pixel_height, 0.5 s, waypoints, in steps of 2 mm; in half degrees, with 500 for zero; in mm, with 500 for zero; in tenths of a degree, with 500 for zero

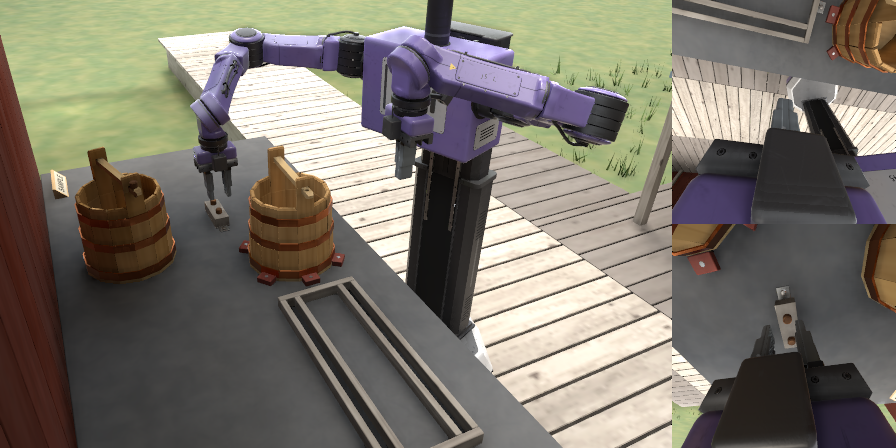R -280 704 1290, 1 100 1, -90 1 -44, 32. L 136 502 1010, -1 100 2, -44 -2 90, 0. Base. Camera 1595, 1 52 85, 100 -1 0

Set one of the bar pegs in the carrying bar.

R218209421499500501500 L406171547498500498500 B500500500
